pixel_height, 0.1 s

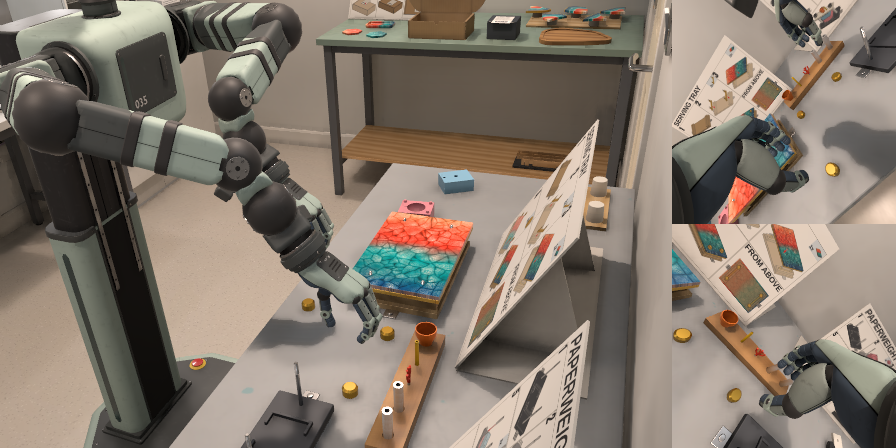R -22 569 714, -1 100 0, 92 1 -39, 41, tips 12 13 104, 17 66 105, 3 66 105, -10 67 102. L -96 569 930, -2 100 1, -92 -2 39, 40, tips 13 -13 104, 17 -65 105, 3 -66 105, -10 -66 102. Base. Camera 700, -3 49 87, 100 7 0

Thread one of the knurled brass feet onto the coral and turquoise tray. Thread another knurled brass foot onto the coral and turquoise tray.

R348328121500500500501t500500500i500500500m500500500r500500500 L302250121500500500499t500500500i500500500m500500500 B500500500
